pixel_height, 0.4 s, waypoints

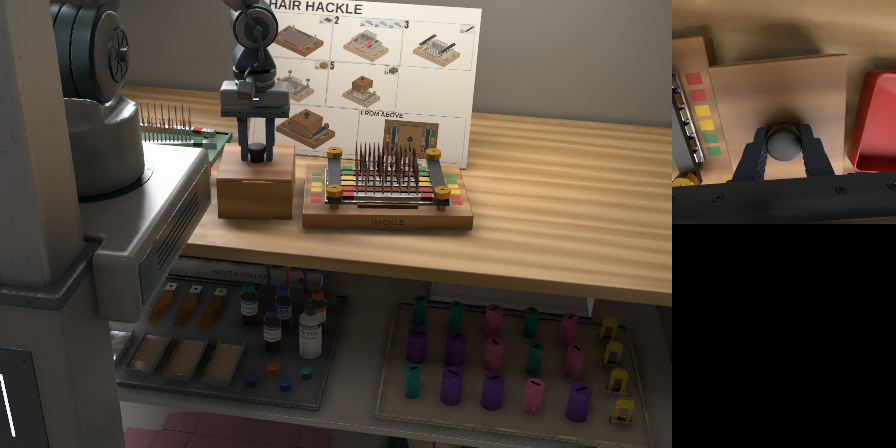R -122 627 1344, 0 100 0, -100 0 0, 31. Base. Camera 716, 1 49 87, 100 -2 0

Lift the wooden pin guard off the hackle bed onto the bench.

R256152089500500500525 B500500501
